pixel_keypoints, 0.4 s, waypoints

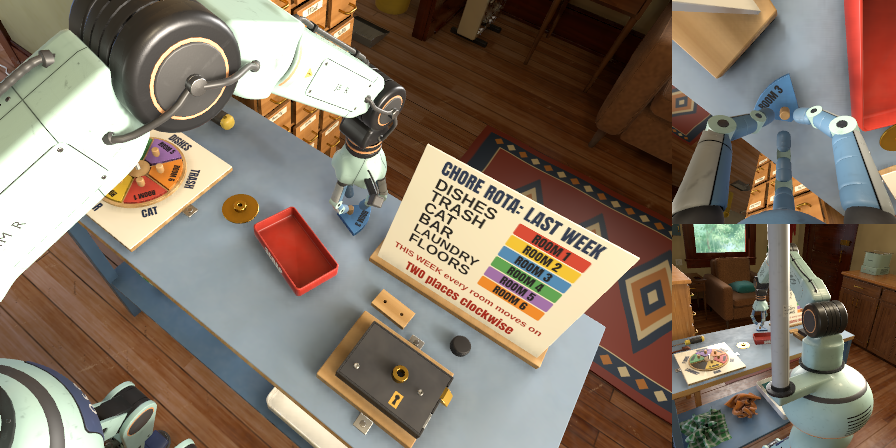R 32 -45 850, -8 56 83, -96 -26 8, 26, tips 0 -21 146, 18 11 146, -18 10 147. Base. Camera 724, 8 -56 -83

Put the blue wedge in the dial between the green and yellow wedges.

R521414524522477522506470521t500506500i494497500m508496500
